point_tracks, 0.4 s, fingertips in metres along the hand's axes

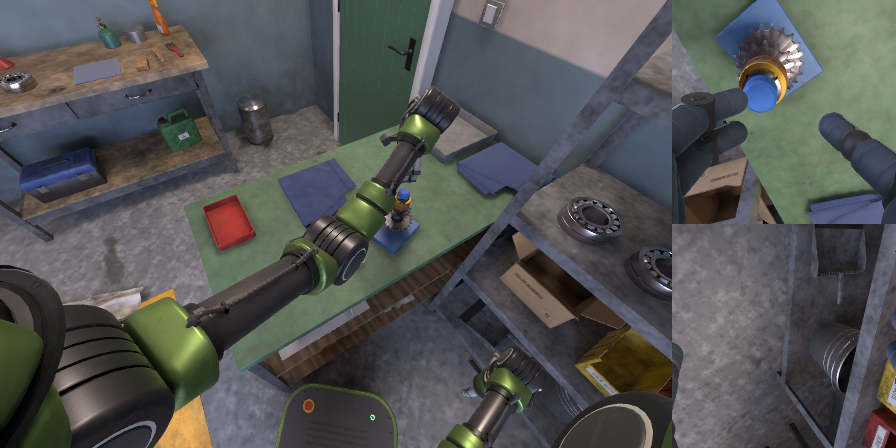R 432 444 813, 32 31 90, 69 -72 0, 126, tips 0 -75 146, 12 74 147, -12 74 147. L 192 -151 780, 0 59 81, -9 -80 59, 45, tips 0 31 145, 12 -31 147, -12 -31 147. Base. Camera 1642, 0 -59 -81
0: (489.0, 382.2, 0.706)
1: (464.5, 391.6, 0.813)
2: (498.8, 355.8, 0.813)
3 thumb: (0.000, -0.075, 0.146)
4 index: (0.012, 0.074, 0.147)
5 middle: (-0.012, 0.074, 0.147)
10: (412.5, 133.3, 0.683)
11: (400.3, 161.8, 0.799)
12: (405.7, 177.6, 0.761)
13 thumb: (0.000, 0.031, 0.145)
14 index: (0.012, -0.031, 0.147)
15 middle: (-0.012, -0.031, 0.147)
base: (0.000, 0.000, 0.000)

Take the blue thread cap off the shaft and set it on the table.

0: (488.8, 382.2, 0.706)
1: (464.5, 391.6, 0.813)
2: (498.7, 355.8, 0.813)
10: (414.8, 133.8, 0.683)
11: (402.4, 162.0, 0.799)
12: (407.7, 177.9, 0.761)
14 index: (0.012, -0.031, 0.146)
15 middle: (-0.012, -0.031, 0.146)
